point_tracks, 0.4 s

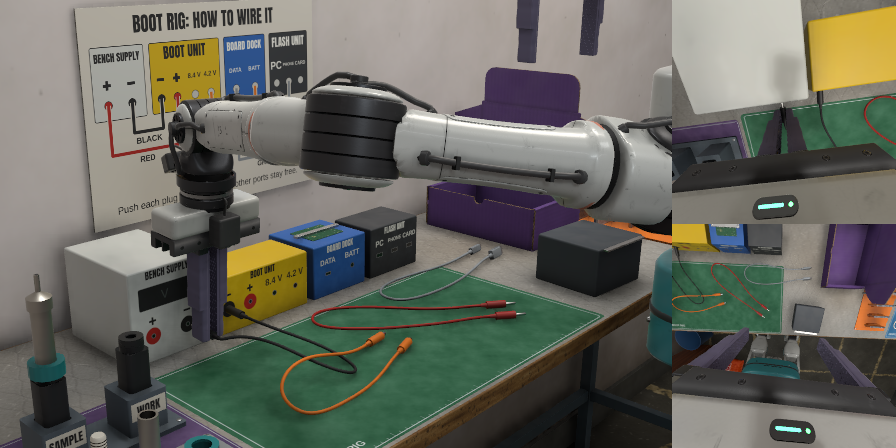R 308 -240 1191, 0 96 30, 77 -19 61, 128. L -161 130 1081, -4 94 34, 70 -21 68, 9. Base. Camera 485, -1 -96 -29
0: (564.5, -42.0, 1.156)
1: (523.9, 52.8, 1.146)
2: (589.7, 45.4, 1.236)
10: (206.0, 237.0, 1.040)
11: (216.0, 323.2, 1.091)
12: (197.2, 330.1, 1.071)
base: (0.000, 0.000, 0.000)

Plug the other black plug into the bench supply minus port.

0: (564.5, -41.9, 1.156)
1: (523.9, 52.9, 1.146)
2: (589.6, 45.5, 1.236)
10: (199.1, 234.6, 1.050)
11: (206.5, 321.2, 1.097)
12: (193.7, 325.8, 1.083)
